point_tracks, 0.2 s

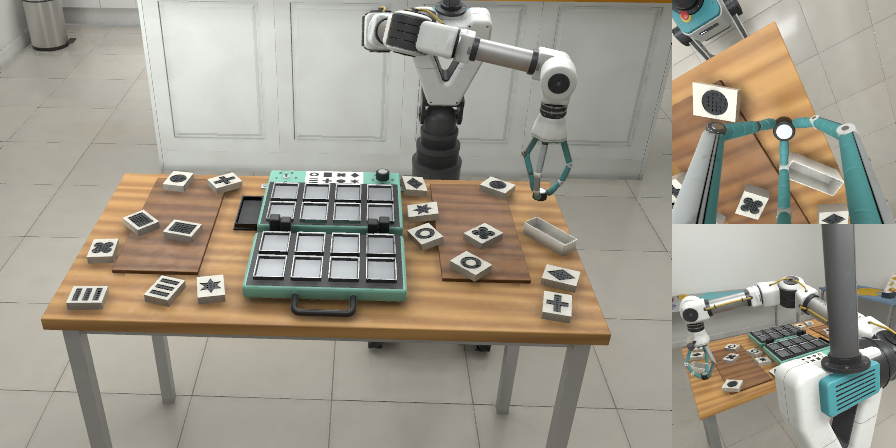R 500 -80 1851, 0 85 53, 52 45 -73, 28, tips 0 -20 198, 18 10 199, -18 11 199. Base. Camera 976, 0 -85 -53
0: (546.6, 145.6, 1.788)
1: (532.5, 186.0, 1.869)
2: (546.7, 194.2, 1.834)
3: (0.000, -0.020, 0.198)
4: (0.018, 0.010, 0.199)
5: (-0.018, 0.011, 0.199)
base: (0.000, 0.000, 0.000)

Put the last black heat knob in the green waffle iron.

0: (528.2, 129.3, 1.776)
1: (517.0, 171.7, 1.851)
2: (526.6, 177.3, 1.827)
3: (0.000, -0.005, 0.194)
4: (-0.003, -0.001, 0.191)
5: (0.003, -0.001, 0.191)
